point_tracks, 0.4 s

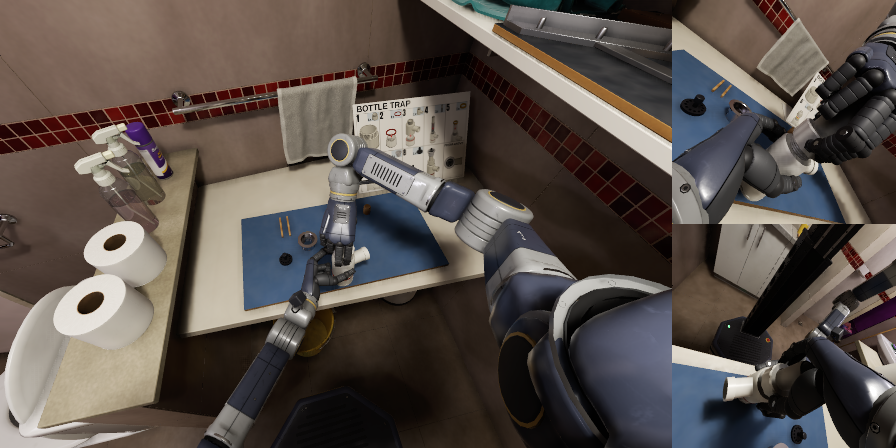R 19 63 661, -4 60 80, -12 79 -60, 46, tips 15 16 124, 24 77 125, 6 76 125, -10 40 65, -21 39 59. L 19 97 714, 87 -29 40, 48 69 -54, 51, tips 15 -10 125, 24 -75 125, 6 -76 125, -10 -43 56, -22 -42 51. Base. Head -14 52. Camera 1519, 0 -61 -79
0: (346.2, 218.8, 0.565)
1: (344.1, 237.5, 0.680)
2: (341.4, 260.4, 0.641)
3: (0.015, 0.016, 0.124)
4: (0.024, 0.077, 0.125)
5: (0.006, 0.076, 0.125)
6: (-0.010, 0.040, 0.065)
7: (-0.021, 0.039, 0.059)
10: (300.3, 276.6, 0.665)
11: (348.9, 270.4, 0.694)
12: (335.6, 249.8, 0.733)
13: (0.015, -0.010, 0.125)
14: (0.024, -0.075, 0.125)
15: (0.006, -0.076, 0.125)
16: (-0.010, -0.043, 0.056)
17: (-0.022, -0.042, 0.051)
base: (0.000, 0.000, 0.000)
head: (-0.246, 0.908)

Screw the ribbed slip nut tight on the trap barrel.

0: (344.9, 219.8, 0.564)
1: (349.6, 243.0, 0.671)
2: (335.7, 255.0, 0.651)
3: (0.019, 0.053, 0.113)
4: (0.022, 0.056, 0.121)
5: (0.005, 0.057, 0.119)
6: (-0.010, 0.040, 0.060)
7: (-0.021, 0.039, 0.055)
10: (300.3, 276.7, 0.665)
11: (347.4, 268.1, 0.698)
12: (336.9, 251.9, 0.729)
13: (0.018, -0.048, 0.116)
14: (0.022, -0.057, 0.121)
15: (0.005, -0.057, 0.119)
16: (-0.010, -0.043, 0.055)
head: (-0.243, 0.908)
